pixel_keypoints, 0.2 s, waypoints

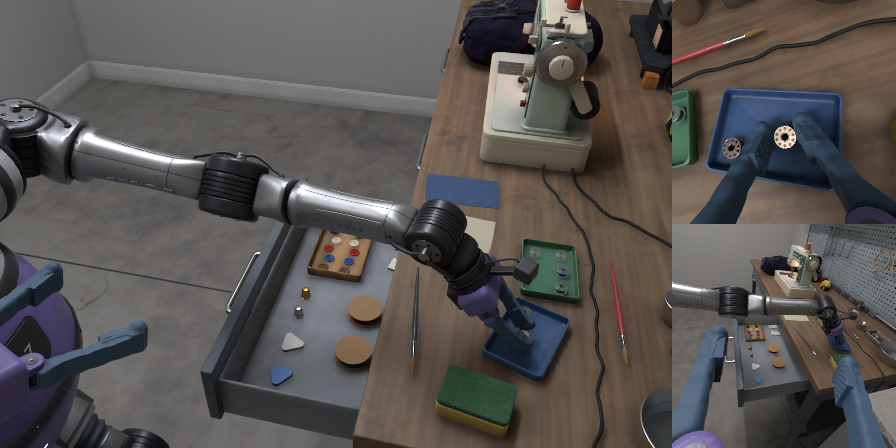R -223 76 565, 54 -34 77, 82 41 -39, 100. L 268 156 901, 65 69 33, -27 62 -74, 19. Camera 874, 0 -77 -64

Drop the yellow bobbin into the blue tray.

R132728500 L636581505681684499684642511
